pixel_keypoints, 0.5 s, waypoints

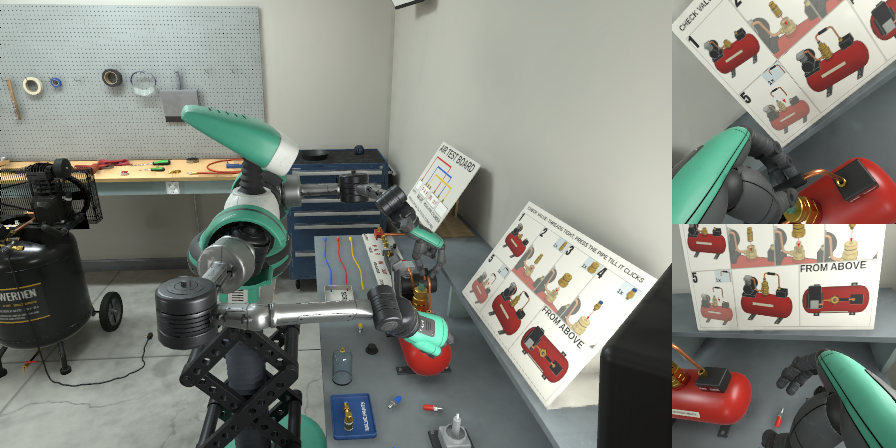R 182 240 924, -4 47 88, 99 14 -3, 48, tips 15 15 124, 23 78 125, 6 78 125, -10 40 66, -22 39 60. L 240 125 1128, 0 93 37, -100 2 -7, 7, tips 14 -35 123, 24 -56 125, 7 -58 125, -10 -43 56, -22 -42 51. Base. Camera 818, 0 -93 -37

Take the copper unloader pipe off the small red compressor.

R596642500569661500597668500t500500500i500500500m500500500r500500500l501500500 L594506500587569500594568500t503486495i498507497m498507497r500500500l500500500 B500500500
